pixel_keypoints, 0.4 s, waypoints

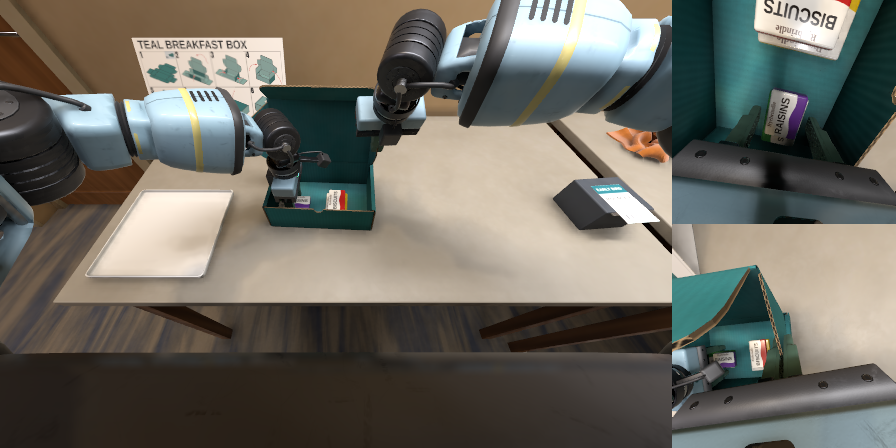R 89 -170 485, -2 17 99, 100 -5 3, 2. L -108 -56 593, 1 52 85, -5 85 -52, 63. Base. Head 0 55. Camera 479, 0 -57 -82

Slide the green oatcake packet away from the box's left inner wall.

R555325499536382500544381499 L449419505456485509461452501 B500500500
